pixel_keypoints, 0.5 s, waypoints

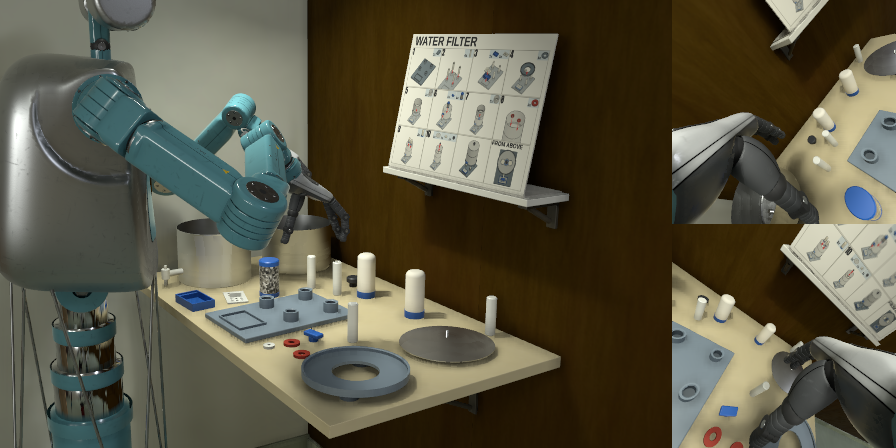R -46 24 1598, -1 97 23, 94 -7 32, 96, tips 15 -12 123, 21 106 124, 4 106 125. L -126 -79 1923, -1 97 23, -94 7 -32, 96, tips 15 12 123, 24 -105 124, 6 -106 125. Base. Camera 618, 1 -97 -23

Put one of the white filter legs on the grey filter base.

R477429500449520500503513500 L447377500425452500470448500i500500500 B523366590
